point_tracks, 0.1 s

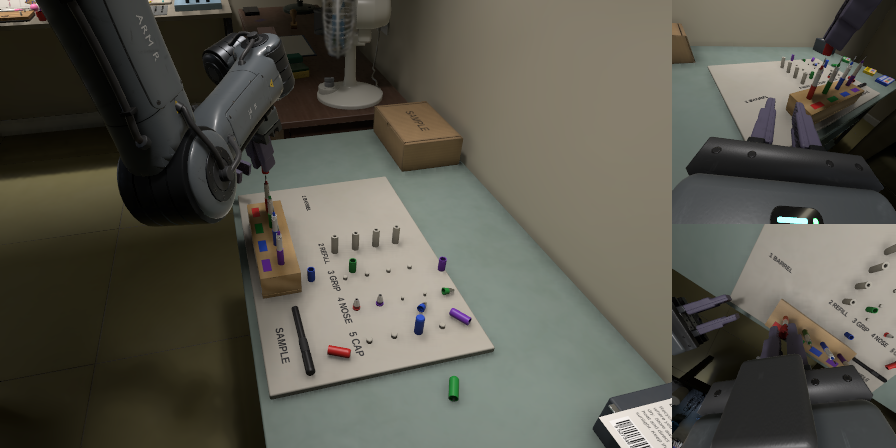R -138 -118 914, 13 65 75, 86 31 -41, 13. L -204 -112 1038, 90 40 -19, -40 55 -74, 26. Base. Camera 1409, 0 -80 -60
0: (245.2, 108.0, 0.824)
1: (255.1, 158.2, 0.921)
2: (269.0, 162.7, 0.908)
10: (192.6, 149.9, 1.061)
11: (233.9, 175.8, 1.021)
12: (245.5, 165.9, 1.055)
base: (0.000, 0.000, 0.000)

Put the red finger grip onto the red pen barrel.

0: (245.4, 109.6, 0.826)
1: (256.0, 159.8, 0.922)
2: (268.4, 163.9, 0.910)
10: (192.7, 150.0, 1.061)
11: (234.0, 175.9, 1.021)
12: (245.6, 166.0, 1.055)
base: (0.000, 0.000, 0.001)
